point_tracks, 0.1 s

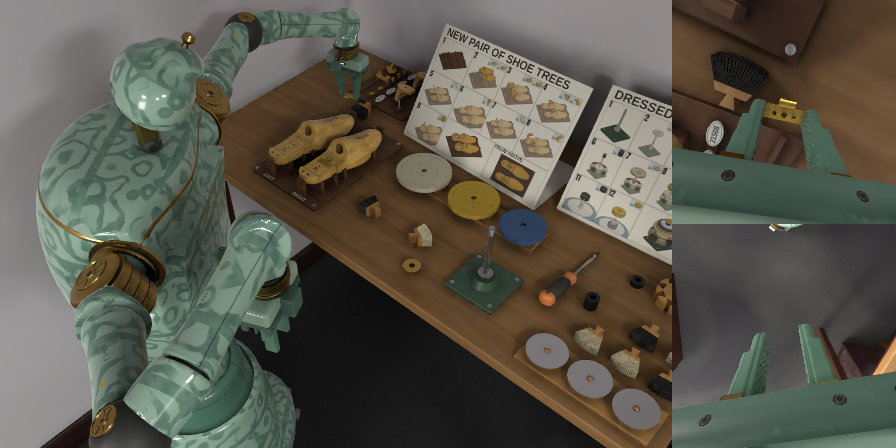R -91 172 1059, 6 71 70, 34 -68 65, 30. L 37 -367 1899, 7 71 70, -83 -35 43, 37. Base. Camera 1982, -6 -71 -71
0: (266.7, 283.5, 0.975)
1: (270.1, 346.0, 1.043)
2: (282.7, 320.9, 1.076)
10: (345.8, 53.6, 1.815)
11: (339.8, 88.8, 1.912)
12: (356.8, 94.3, 1.887)
base: (0.000, 0.000, 0.000)

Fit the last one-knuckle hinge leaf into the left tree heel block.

0: (267.0, 283.0, 0.975)
1: (270.3, 345.6, 1.044)
2: (282.9, 320.5, 1.076)
10: (346.0, 53.6, 1.816)
11: (341.4, 89.3, 1.911)
12: (355.4, 93.9, 1.890)
base: (-0.012, -0.025, 0.000)
